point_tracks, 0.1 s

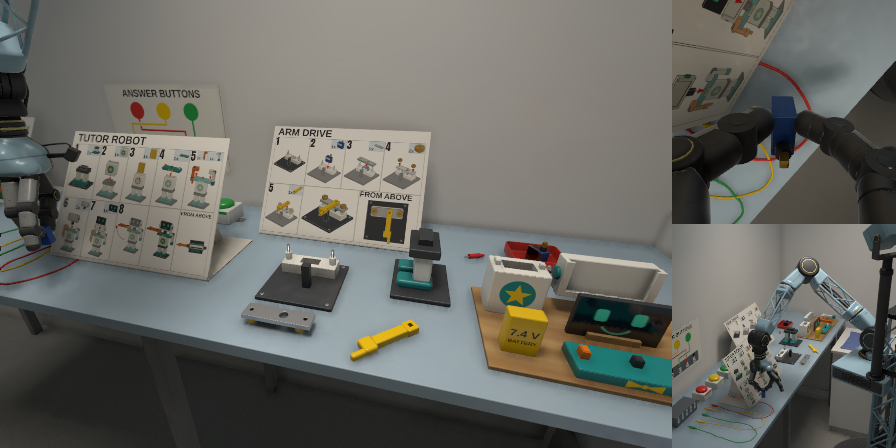R -606 1 640, 1 93 36, 28 34 -90, 14, tips 0 -20 175, 30 94 176, 0 18 177, -30 94 176. Base. Camera 369, 0 -91 -41
0: (18.7, 165.4, 0.597)
1: (45.4, 220.8, 0.655)
2: (36.0, 226.5, 0.625)
3: (0.000, -0.020, 0.175)
4: (0.030, 0.094, 0.176)
5: (0.000, 0.018, 0.177)
6: (-0.030, 0.094, 0.176)
base: (0.000, 0.000, 0.000)

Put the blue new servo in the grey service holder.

0: (21.1, 163.8, 0.593)
1: (46.0, 220.8, 0.645)
2: (40.0, 224.2, 0.627)
3: (0.000, -0.005, 0.169)
5: (0.000, -0.005, 0.167)
6: (-0.030, 0.095, 0.176)
